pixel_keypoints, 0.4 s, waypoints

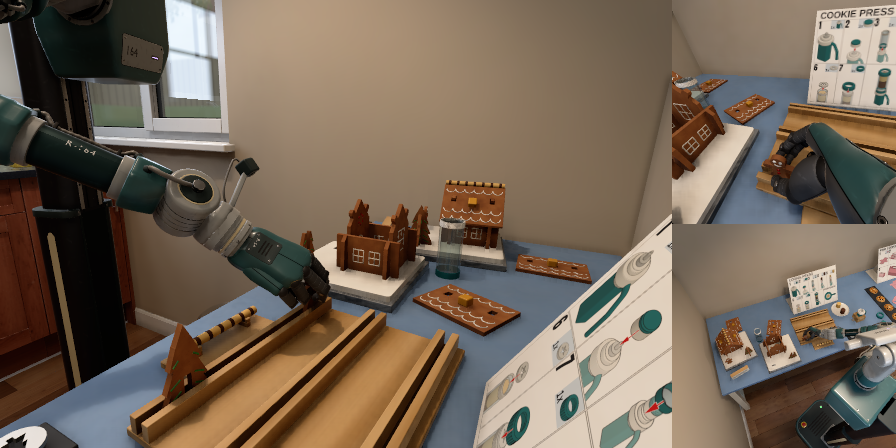R -43 101 587, 31 63 71, 85 15 -50, 21, tips 15 29 124, 24 65 125, 6 65 125, -10 40 66, -21 39 60. Base. Camera 308, 2 -97 -25

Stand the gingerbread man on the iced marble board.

R441526500465590494479596507t500508500i500492500m500492500r500500500l500500500
